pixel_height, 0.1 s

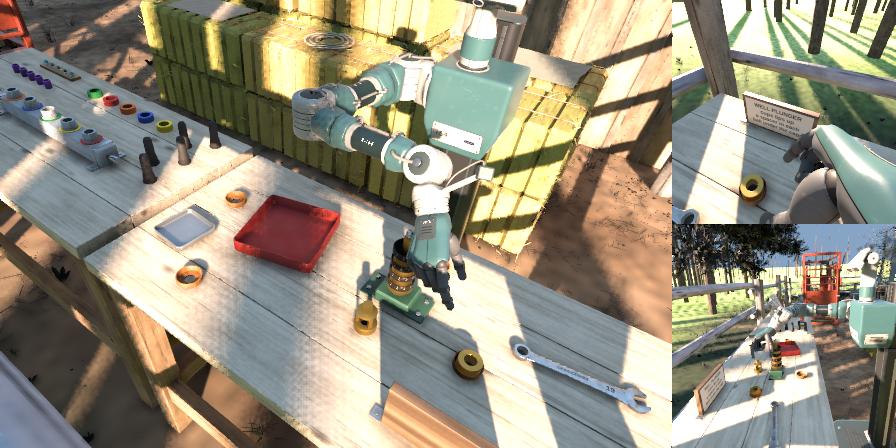R 242 575 510, 48 84 -26, -47 0 -88, 42, tips 15 8 124, 15 86 126, 6 44 74, -10 40 65, -21 39 58. Base. Camera 731, 3 65 76, 100 -5 0

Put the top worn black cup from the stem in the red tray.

R439252200500479500503t500498500i500502500m500500501r500500500l500500501 B500500500
